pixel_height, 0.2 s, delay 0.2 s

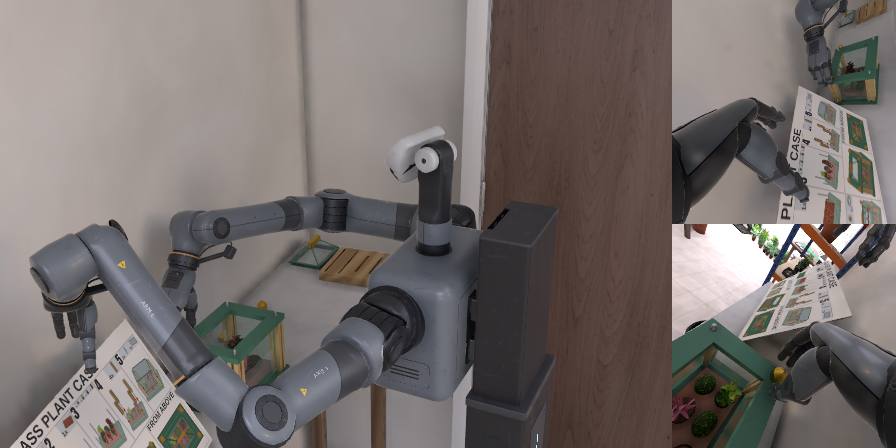R -335 844 1422, 0 100 0, -34 0 -94, 37, tips 17 19 124, 26 73 125, 6 73 125, -13 40 66. L -421 682 1123, 0 100 1, 37 1 -93, 96, tips 17 13 122, 29 -106 123, 6 -107 125, -18 -107 121. Camera 1015, -1 39 92, 100 3 0

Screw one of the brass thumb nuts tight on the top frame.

R181339174500501501492t500501499i500500500m500500500r500500500 L085345334
